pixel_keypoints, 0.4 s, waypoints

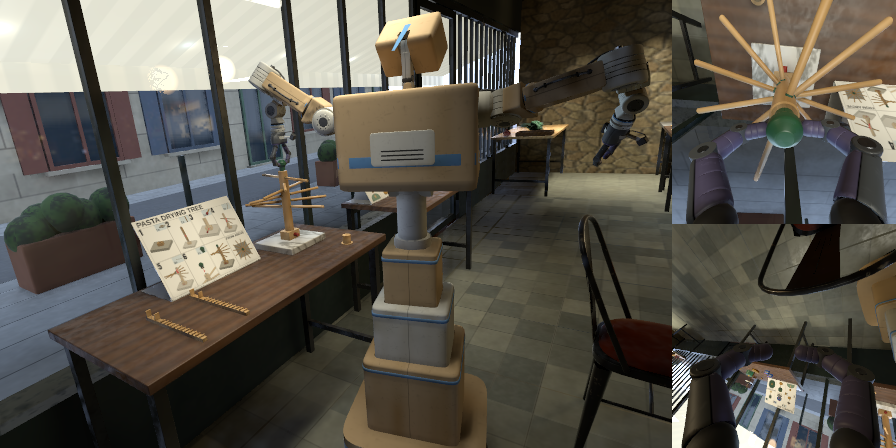R 877 -206 1328, 11 64 76, -78 53 -34, 23, tips 0 -20 130, 0 19 130. L -234 -250 1744, 8 96 28, -46 28 -84, 30, tips 0 24 129, 0 -23 129. Base. Camera 582, -8 -96 -28

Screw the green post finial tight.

R777361500765402499760409501t500499500i500500500 L442371500441413510450413490t500486494i500521489 B500500500
